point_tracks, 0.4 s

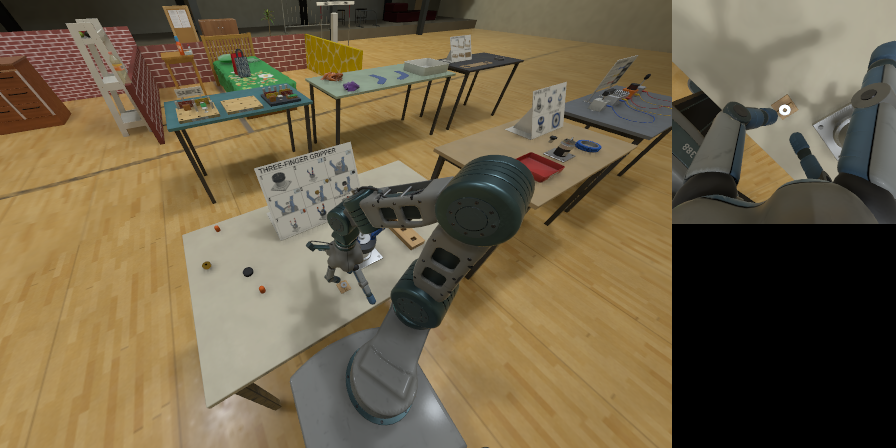R 25 161 722, 0 69 73, 77 -47 44, 30, tips 0 -25 158, 124 0 138, 0 25 157, -124 0 138. Base. Head -24 47. Camera 723, 0 -69 -73
0: (343.7, 250.8, 0.634)
1: (336.7, 277.6, 0.710)
2: (348.5, 268.8, 0.733)
3: (0.000, -0.025, 0.158)
4: (0.124, 0.000, 0.138)
5: (0.000, 0.025, 0.157)
6: (-0.124, 0.000, 0.138)
base: (0.000, 0.000, 0.000)
head: (-0.412, 0.812)

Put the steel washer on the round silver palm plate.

0: (344.0, 255.5, 0.650)
1: (337.0, 281.1, 0.727)
2: (348.5, 272.4, 0.749)
3: (0.000, -0.024, 0.157)
6: (-0.123, 0.000, 0.139)
